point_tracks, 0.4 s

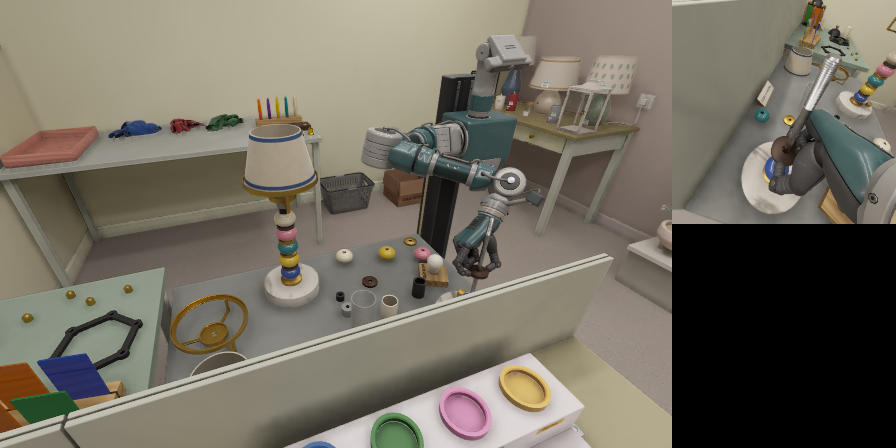R 331 119 761, 14 98 14, -96 17 -22, 25, tips 17 20 107, 16 74 107, 6 45 63, -10 43 56, -22 42 51. Base. Camera 659, -1 -86 -52
0: (473.3, 223.8, 0.745)
1: (485.7, 272.5, 0.766)
2: (469.0, 276.4, 0.756)
3: (0.017, 0.020, 0.107)
4: (0.016, 0.074, 0.107)
5: (0.006, 0.045, 0.063)
6: (-0.010, 0.043, 0.056)
7: (-0.022, 0.042, 0.051)
base: (0.000, 0.000, 0.000)

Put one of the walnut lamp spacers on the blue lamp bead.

0: (467.0, 249.8, 0.782)
1: (476.4, 296.2, 0.802)
2: (465.8, 298.9, 0.795)
3: (0.018, 0.028, 0.104)
4: (0.017, 0.066, 0.105)
7: (-0.021, 0.041, 0.051)
